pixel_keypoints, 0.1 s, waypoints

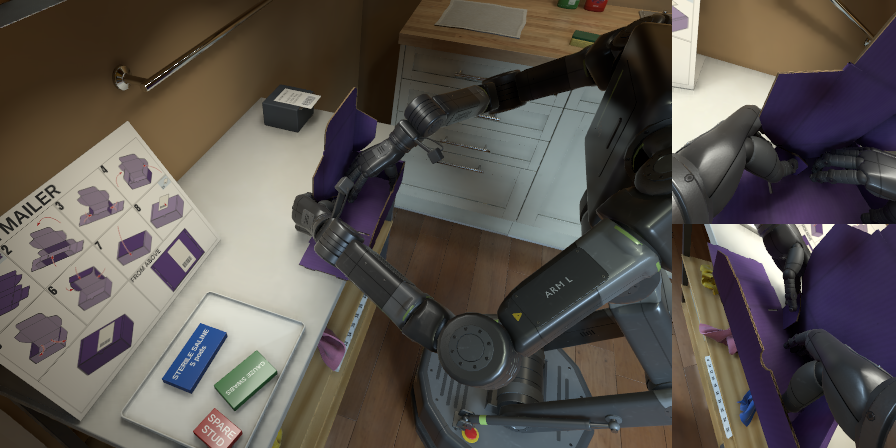R 87 -76 1077, -7 65 75, -94 20 -26, 96, tips 15 -8 123, 21 102 125, 4 103 126, -13 103 122, -28 101 104. L -29 -53 1001, 31 -24 92, 93 27 -24, 17, tips 15 -20 124, 21 -52 125, 4 -53 125, -13 -51 122, -28 -52 109. Base. Camera 1539, 2 -71 -70

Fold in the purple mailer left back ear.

R541399506554450503516462508t503504501i500500500m500495501r500499500l500500500 L466479500492465502481461500t501491499i500503499m500502500r500501500l500502500 B500500500
